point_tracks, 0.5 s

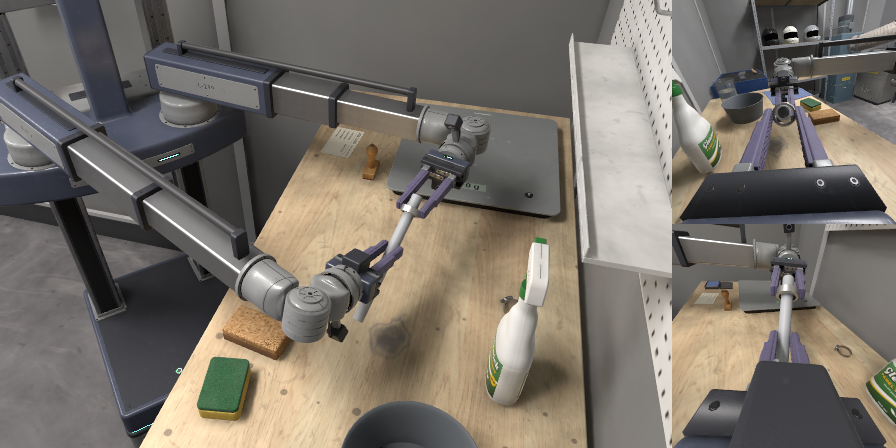R 90 44 961, 55 -33 77, 82 37 -43, 18. L 133 -30 978, -57 60 -57, -82 -37 43, 33. Camera 816, -1 -75 -66
0: (350.9, 278.0, 0.869)
1: (379.0, 244.8, 0.969)
2: (398.3, 253.4, 0.953)
10: (444.4, 167.4, 1.046)
11: (399.2, 199.9, 0.989)
12: (426.2, 210.8, 0.966)

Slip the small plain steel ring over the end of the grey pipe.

0: (351.0, 277.9, 0.869)
1: (383.5, 246.7, 0.965)
2: (393.8, 251.3, 0.957)
10: (438.3, 177.4, 1.037)
11: (393.6, 215.4, 0.987)
12: (417.6, 225.5, 0.966)
